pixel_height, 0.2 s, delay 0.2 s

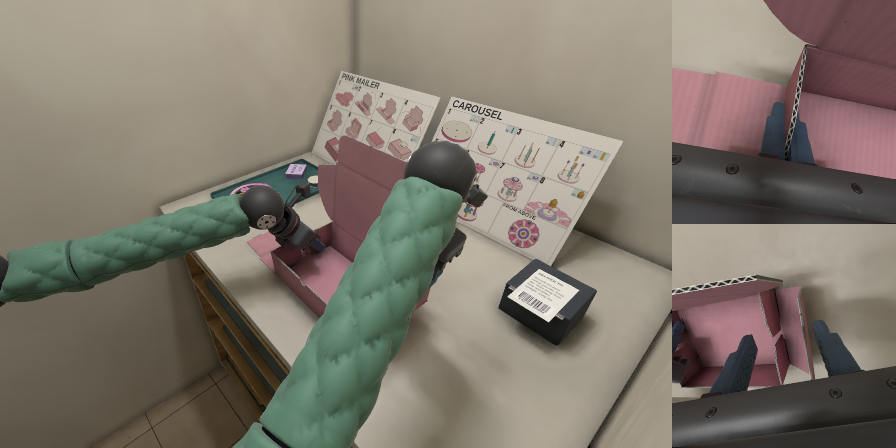R 123 431 471, -1 97 26, 64 20 -74, 59. L -58 566 698, 48 79 38, 62 0 -79, 2. Base. Camera 589, -2 58 81, 100 3 0

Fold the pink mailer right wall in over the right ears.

R453296148508499497500 L317248015500501500498 B500500500
